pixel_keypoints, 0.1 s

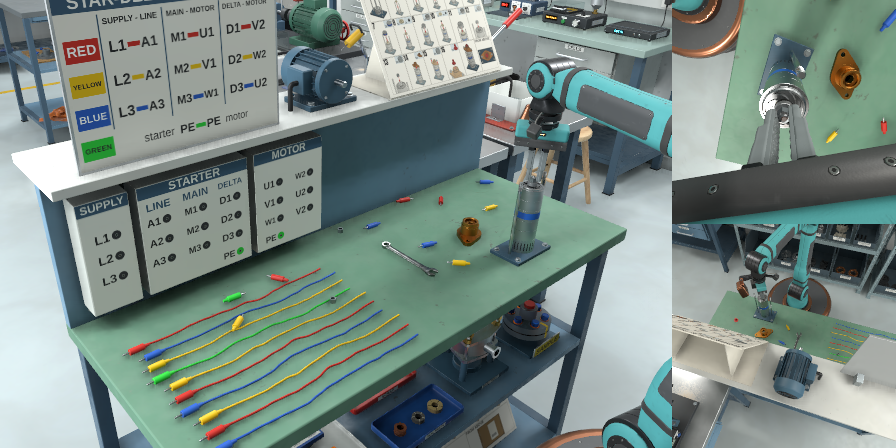R 452 -113 1474, -2 87 49, -96 -16 25, 12. Base. Camera 811, 2 -87 -48

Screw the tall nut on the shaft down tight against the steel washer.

R705351500701428497690423502 B500500500
